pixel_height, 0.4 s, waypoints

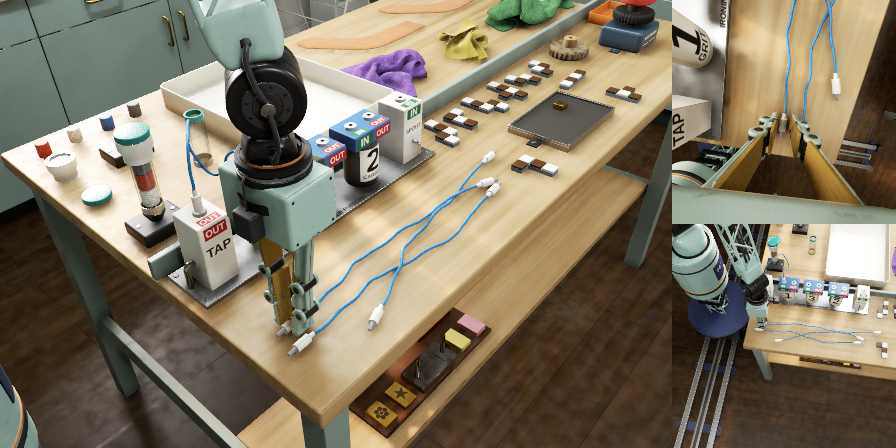R -90 613 594, 0 100 0, 76 0 -65, 23. Camera 641, -3 61 79, 100 5 0

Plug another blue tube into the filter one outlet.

R292314023500500499500
